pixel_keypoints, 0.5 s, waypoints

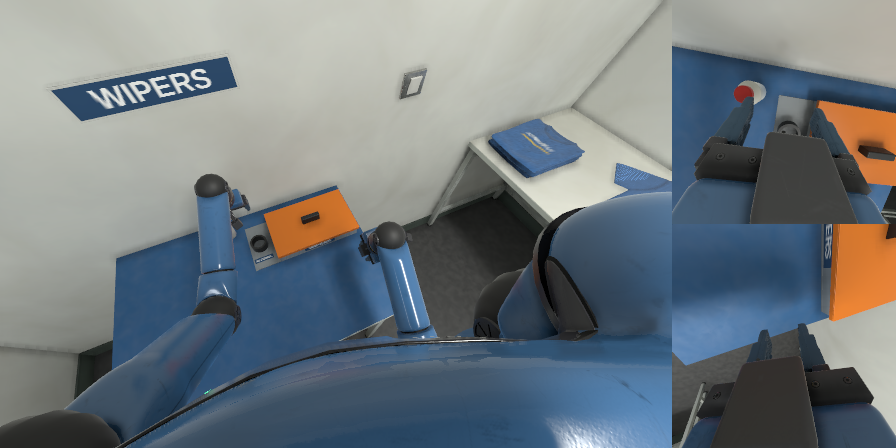R 102 89 817, -13 26 96, -38 -90 19, 40. L -352 -47 850, -15 20 97, 92 -33 21, 82. Base. Head -16 58. Camera 853, 0 -53 -85

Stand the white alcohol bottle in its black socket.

R540529500 L366467496395473498362489495 B500500500 E501500
